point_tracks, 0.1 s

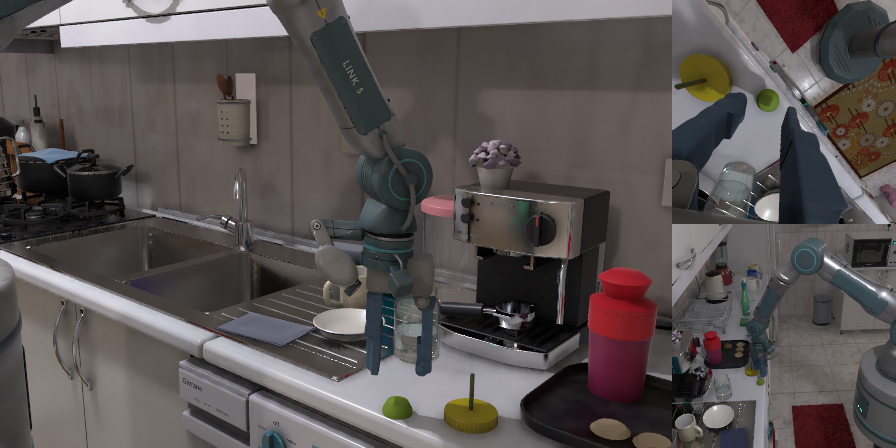R 57 181 897, -5 97 22, -99 -8 11, 46. Camera 439, 0 -98 -21
0: (385.4, 273.6, 0.871)
1: (404.3, 364.1, 0.893)
2: (353.8, 358.9, 0.901)

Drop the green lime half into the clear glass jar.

0: (384.8, 275.5, 0.872)
1: (404.1, 365.7, 0.895)
2: (353.7, 360.6, 0.902)
